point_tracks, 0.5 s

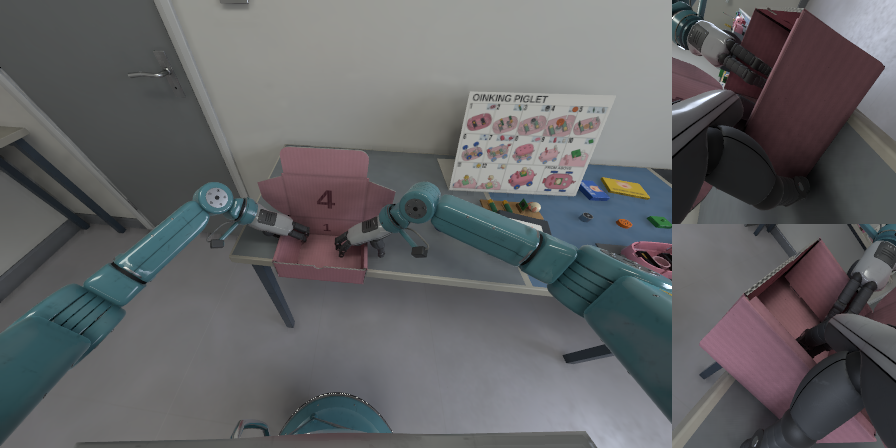R 67 78 597, 3 58 82, -100 -4 7, 90, tips 15 -5 124, 21 99 126, 5 100 125. L -130 37 631, 16 36 92, -98 -4 19, 42, tips 15 -29 124, 21 -87 125, 4 -84 125. Base. Camera 1284, 0 -65 -76
0: (363.2, 226.7, 0.499)
1: (380.8, 253.2, 0.594)
2: (339.5, 251.1, 0.601)
3: (0.015, -0.005, 0.124)
4: (0.021, 0.099, 0.126)
5: (0.005, 0.100, 0.125)
10: (270.8, 220.1, 0.521)
11: (278.8, 235.6, 0.637)
12: (299.4, 236.7, 0.625)
13: (0.015, -0.029, 0.124)
14: (0.021, -0.087, 0.125)
15: (0.004, -0.084, 0.125)
base: (0.000, 0.000, 0.000)

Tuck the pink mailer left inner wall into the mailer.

0: (362.4, 229.8, 0.508)
1: (381.6, 255.7, 0.599)
2: (341.4, 254.5, 0.610)
4: (0.022, 0.098, 0.126)
5: (0.005, 0.096, 0.127)
10: (266.2, 219.1, 0.522)
11: (278.3, 235.1, 0.638)
12: (296.9, 235.7, 0.624)
13: (0.016, -0.033, 0.124)
14: (0.021, -0.086, 0.125)
